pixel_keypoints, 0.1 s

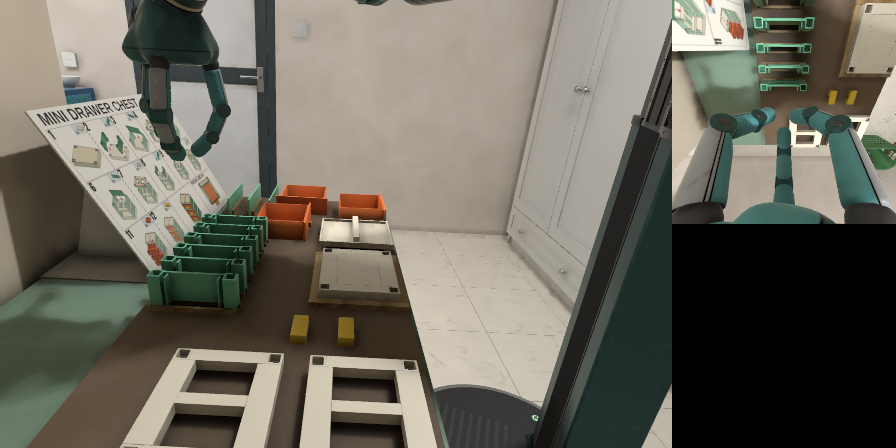R -186 -95 481, -4 93 38, 86 23 -46, 19, tips 0 -20 152, 15 8 152, -15 8 152. Base. Camera 345, 5 -93 -38

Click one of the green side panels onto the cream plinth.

R337233508336390509360397505t500500500i503501501m497501501 B500500500
